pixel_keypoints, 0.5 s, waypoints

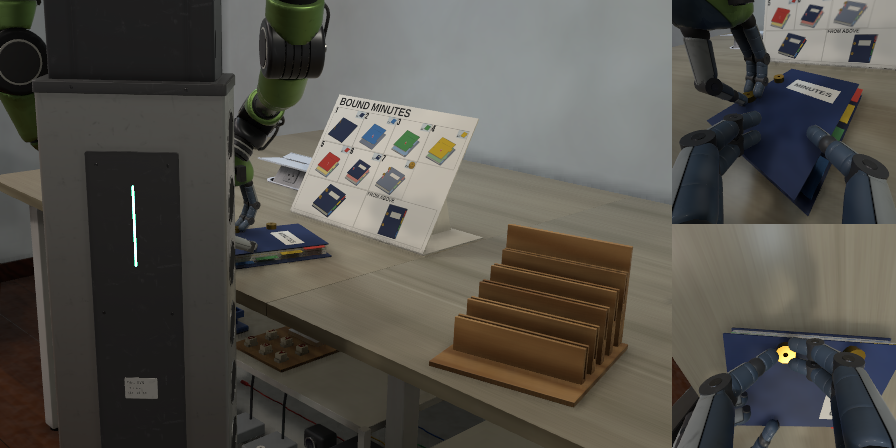R -209 3 1858, 1 96 29, 81 -18 56, 9, tips 0 -14 144, 12 13 146, -12 11 144. L -193 31 1758, 39 13 91, 86 30 -41, 50, tips 0 34 146, 12 -33 147, -12 -33 147. Base. Camera 565, 2 -96 -28

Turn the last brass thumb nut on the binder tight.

R397414504395498509402500494t500519492i500484493m500489496 L368515501415535500384516501t500503501i500500500m500500501 B500500500
